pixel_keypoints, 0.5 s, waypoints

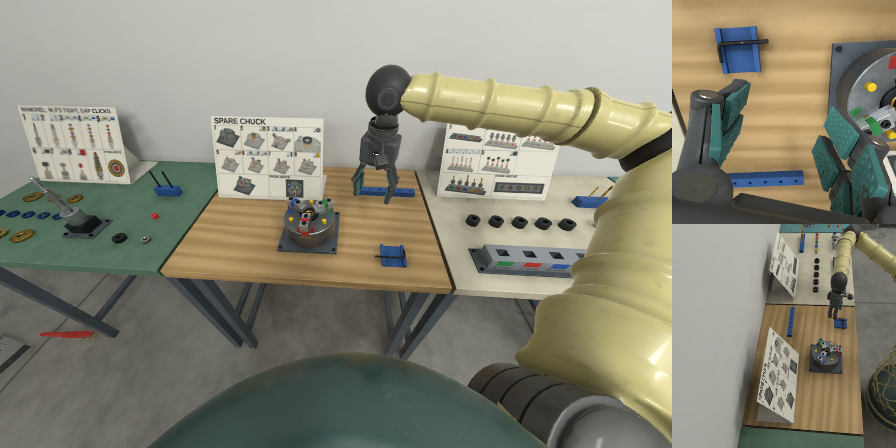R 99 -89 591, 0 70 72, -92 -29 28, 70. Base. Head -15 45. Camera 1427, 0 -71 -71

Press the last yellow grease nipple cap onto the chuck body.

R543384500554454499521442500 B500500500 E501500
